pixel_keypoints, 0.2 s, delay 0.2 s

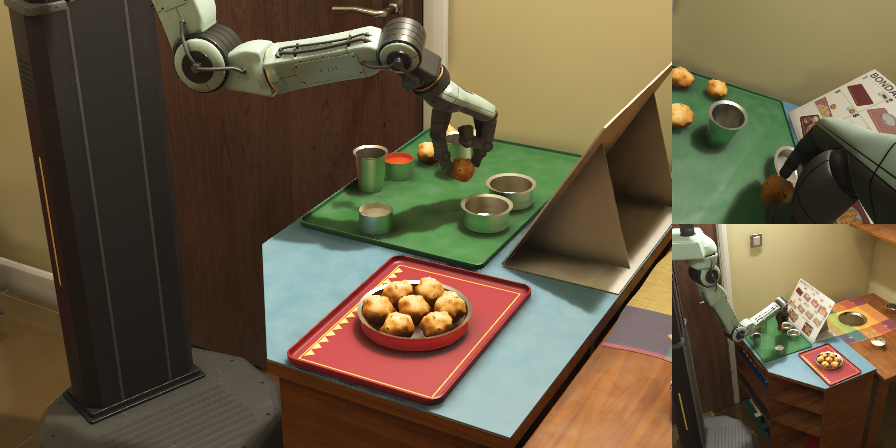R 219 -111 1947, 3 90 44, 92 -19 33, 21, tips 19 28 149, 20 83 150, 8 53 81, -13 50 72. Camera 861, -3 -90 -44

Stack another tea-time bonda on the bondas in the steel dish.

R616328454609432457623428454t501504500i500496499m500500500r500500500
